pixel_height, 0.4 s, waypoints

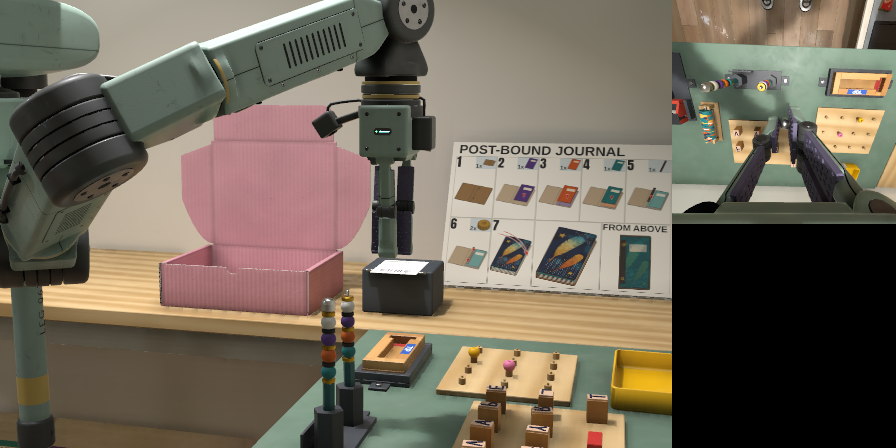R 59 164 1008, 0 100 0, 25 0 97, 11. Camera 369, 0 14 99, 100 0 0

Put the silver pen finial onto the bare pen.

R351241207500469501489
